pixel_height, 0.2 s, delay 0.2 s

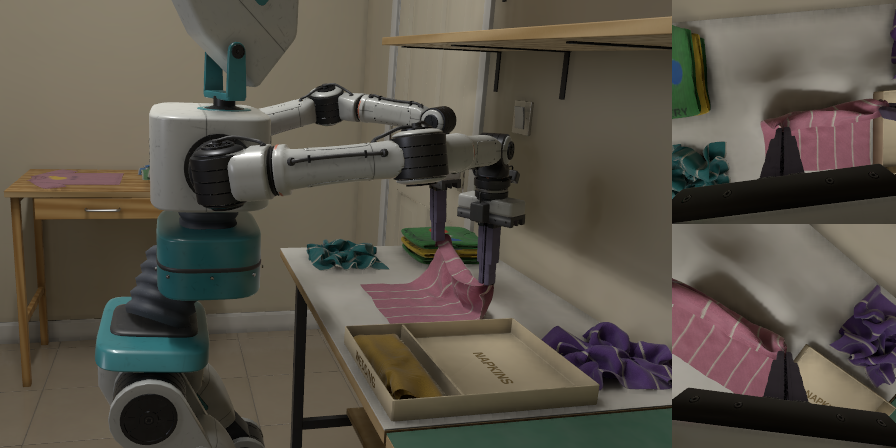R 322 408 1305, 5 100 1, 65 -2 -76, 2. L 250 375 1507, 8 100 1, 30 -1 -95, 2. Base. Camera 513, 1 23 97, 100 -5 0

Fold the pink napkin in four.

R491279097500507501498 L450245109500508504498 B500500500
